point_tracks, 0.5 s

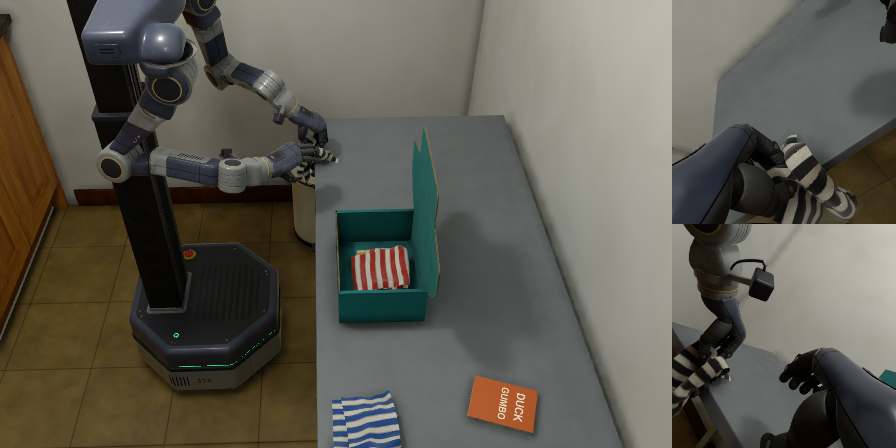R -91 -150 1812, 48 30 82, 61 -79 -6, 61, tips 15 9 124, 21 85 125, 4 85 125, -13 86 122, -27 88 110. L -68 -217 1986, 0 73 69, -100 2 -2, 0, tips 16 -41 123, 22 -56 125, 4 -55 125, -13 -51 122, -28 -52 109. Base. Camera 2044, 0 -72 -69
0: (276.0, 148.6, 1.713)
1: (291.5, 178.6, 1.815)
2: (310.2, 154.2, 1.809)
3: (0.015, 0.009, 0.124)
4: (0.021, 0.085, 0.125)
5: (0.004, 0.085, 0.125)
6: (-0.013, 0.086, 0.122)
7: (-0.027, 0.088, 0.110)
10: (310.6, 113.9, 1.904)
11: (308.3, 148.4, 1.986)
12: (315.2, 148.3, 1.987)
13: (0.016, -0.041, 0.123)
14: (0.022, -0.056, 0.125)
15: (0.004, -0.055, 0.125)
16: (-0.013, -0.051, 0.122)
17: (-0.028, -0.052, 0.109)
base: (0.000, 0.000, 0.000)

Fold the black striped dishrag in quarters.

0: (276.0, 148.6, 1.713)
1: (291.5, 178.6, 1.815)
2: (310.2, 154.1, 1.809)
3: (0.015, 0.008, 0.124)
4: (0.021, 0.086, 0.125)
5: (0.004, 0.085, 0.126)
10: (313.8, 113.6, 1.904)
11: (311.0, 148.2, 1.986)
12: (317.9, 148.1, 1.987)
13: (0.016, -0.051, 0.119)
14: (0.021, -0.049, 0.122)
15: (0.004, -0.051, 0.123)
16: (-0.013, -0.052, 0.122)
